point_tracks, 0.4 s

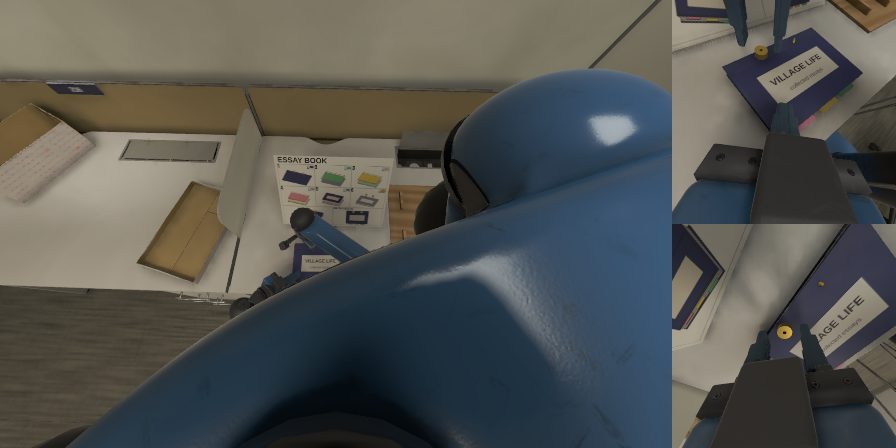R -98 76 869, 0 39 92, 71 65 -28, 44. L -147 192 837, 59 -30 75, 69 66 -28, 0. Base. Head -34 66. Camera 1635, 0 -40 -92
0: (306.0, 231.6, 0.759)
1: (304.1, 237.2, 0.878)
2: (315.4, 248.3, 0.860)
10: (269.7, 291.3, 0.747)
11: (297.5, 276.3, 0.834)
12: (294.0, 272.4, 0.840)
base: (0.000, 0.000, 0.000)
head: (-0.593, 1.160)

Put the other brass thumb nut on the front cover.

0: (325.0, 216.8, 0.740)
1: (321.1, 223.9, 0.860)
2: (331.3, 236.5, 0.840)
10: (270.2, 291.5, 0.750)
11: (297.8, 276.7, 0.837)
12: (294.4, 272.9, 0.843)
head: (-0.591, 1.160)
